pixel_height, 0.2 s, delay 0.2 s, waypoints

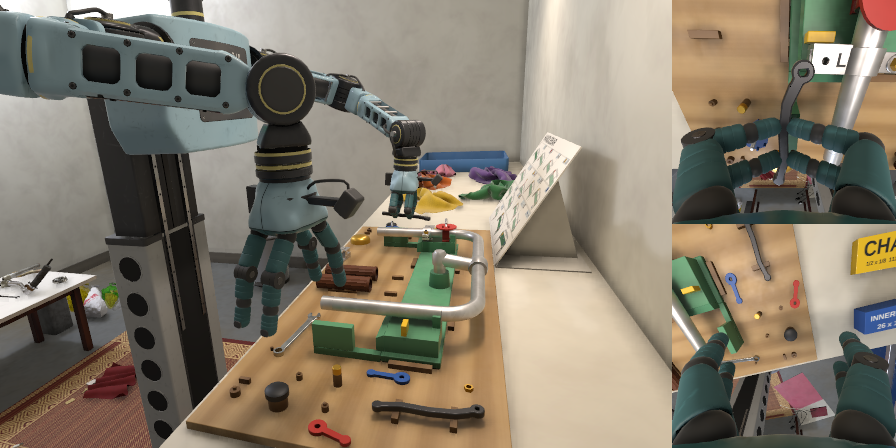R -58 199 438, -1 100 0, -54 0 -84, 112, tips 19 -66 131, 19 66 131, -19 66 131, -19 -66 131. L 155 287 1038, -6 100 2, -31 0 -95, 3, tips 19 10 108, 19 -10 108, -19 -9 108, -19 10 108. Base. Camera 364, -2 26 96, 100 6 0

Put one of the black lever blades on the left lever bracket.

R294293165500500500500t500500500i500500500m500500500r500500500 L396225067500500499497t500494496i500511492m500510493r500490493 B500500500
